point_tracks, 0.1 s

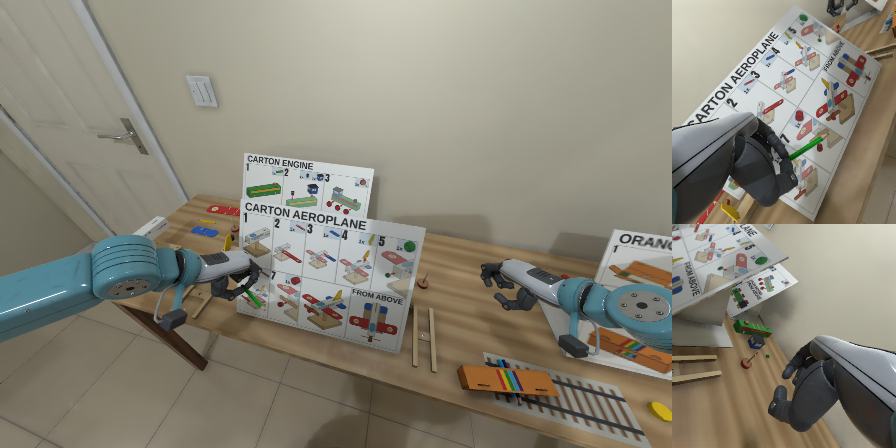R 344 150 497, -9 56 82, -32 -80 51, 5, tips 17 33 106, 18 62 108, 6 43 74. L -198 143 493, 6 71 71, -63 57 -52, 0, tips 18 -37 106, 19 -53 108, 6 -44 66. Base. Head 3 41. Camera 570, 0 -75 -66
0: (534.5, 269.4, 0.398)
1: (494.0, 296.0, 0.490)
2: (486.4, 285.3, 0.503)
3: (0.017, 0.033, 0.106)
4: (0.018, 0.062, 0.108)
5: (0.006, 0.043, 0.074)
10: (222.7, 254.8, 0.408)
11: (241.2, 291.1, 0.488)
12: (248.9, 284.5, 0.498)
13: (0.018, -0.037, 0.106)
14: (0.019, -0.053, 0.108)
15: (0.006, -0.044, 0.066)
base: (0.000, 0.000, 0.000)
head: (0.050, 0.719)

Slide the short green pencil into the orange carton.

0: (535.4, 269.8, 0.398)
1: (494.7, 296.3, 0.490)
2: (487.0, 285.5, 0.503)
4: (0.018, 0.061, 0.108)
10: (223.3, 254.8, 0.407)
11: (241.6, 291.1, 0.487)
12: (249.3, 284.5, 0.498)
13: (0.018, -0.039, 0.105)
14: (0.020, -0.050, 0.106)
base: (-0.007, -0.021, 0.002)
